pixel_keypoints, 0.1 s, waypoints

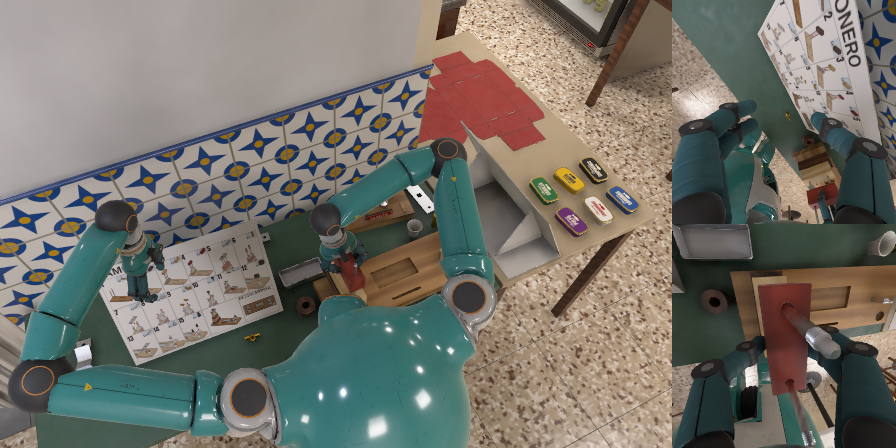R 28 104 1297, 21 48 85, 88 -47 5, 37, tips 0 -27 145, 12 27 146, -12 27 146. L -406 126 1127, 0 57 82, 14 -81 57, 59, tips 0 39 145, 12 -38 146, -12 -37 146. Base. Camera 1336, -1 -57 -82

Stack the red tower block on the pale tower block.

R500537522502572520516562520t500525490i500480494m500480494 L301540501326558502312608499t500500500m500499500 B500500500
